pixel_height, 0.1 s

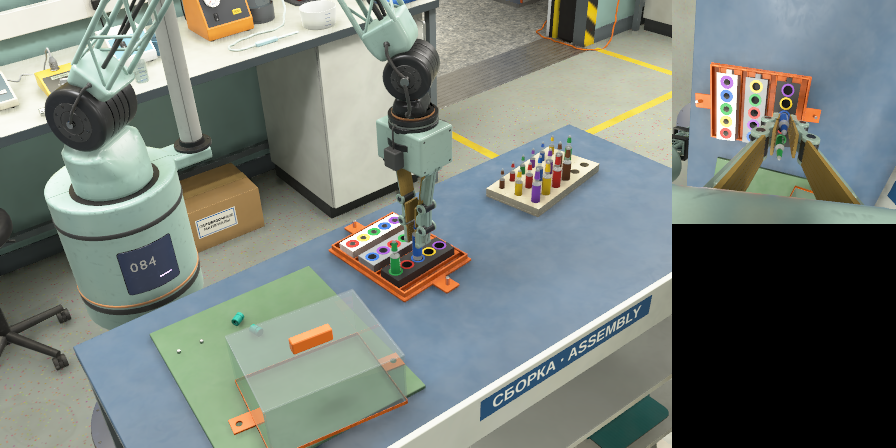R 84 832 1175, 0 100 0, 62 0 -78, 18. Base. Camera 930, -5 56 83, 100 9 0

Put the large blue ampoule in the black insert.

R416233092500500500496 B500500500
